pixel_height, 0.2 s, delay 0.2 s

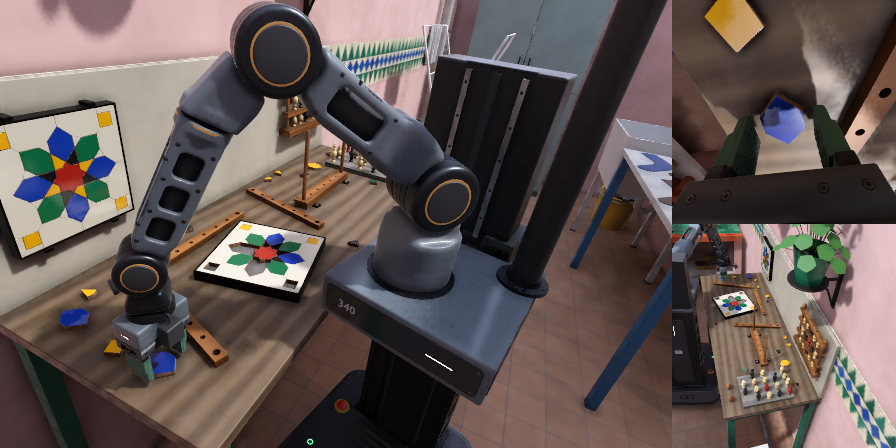R -239 533 445, 0 100 0, 45 0 89, 57. Base. Camera 561, 5 50 87, 100 -10 0

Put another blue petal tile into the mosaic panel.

R159359019499500501454 B500500500
